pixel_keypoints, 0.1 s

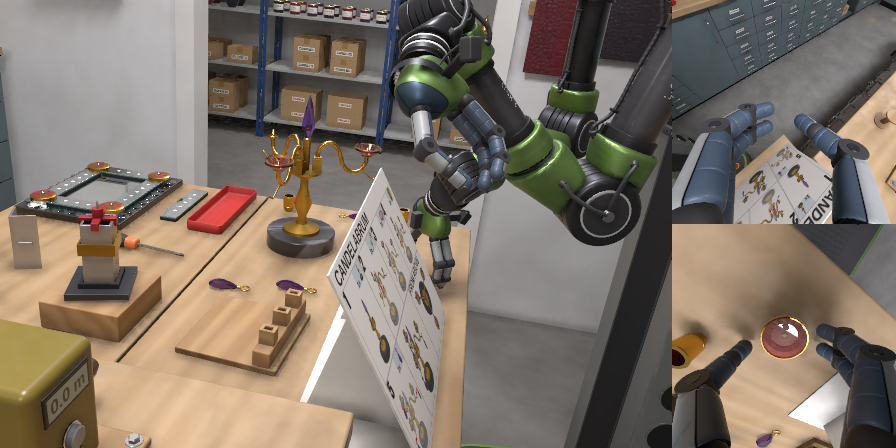R 176 95 1267, -9 91 40, 45 39 -80, 71, tips 0 -45 145, 12 43 147, -12 44 146. L 151 -52 687, 38 87 -31, -84 18 -52, 22, tips 0 20 146, 12 -19 147, -12 -19 147. Base. Camera 602, 9 -91 -39

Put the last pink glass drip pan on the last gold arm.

R594494504572560505599593502t500500500i500500500m500500500 L591295500625430502650423498t500500500i500500500m500500500 B500500500
